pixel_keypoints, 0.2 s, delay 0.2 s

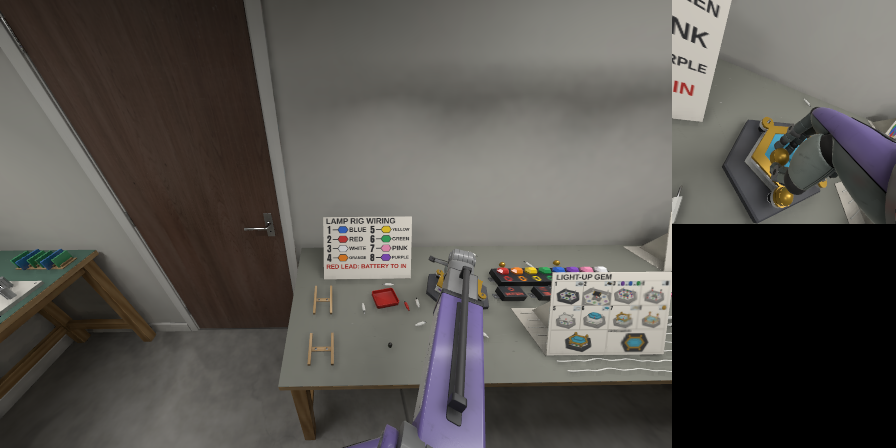R 464 226 937, 0 82 58, 56 -48 68, 18, tips 15 30 121, 24 62 123, 6 64 122, -8 28 65, -17 31 56. Base. Camera 1703, 0 -82 -57

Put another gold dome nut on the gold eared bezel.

R636551480626585485625580477t502512496i499494499m500495498r500500499l501500501 B500500500
